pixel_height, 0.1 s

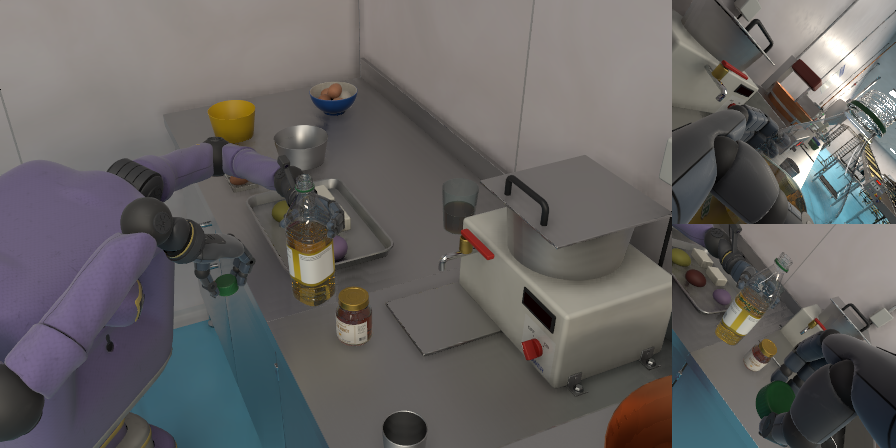R -198 716 938, 9 100 4, 79 -10 60, 28, tips 16 15 105, 26 58 106, 7 58 106. L -74 771 1176, -25 1 -97, -97 0 25, 78, tips 16 13 103, 26 -81 107, 7 -81 107. Camera 978, -2 55 84, 100 4 0

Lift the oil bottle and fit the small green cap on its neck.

R213277288498498505485t506532490i500478490m500488495 L297232208500506500485t503485503i500520499m500508500
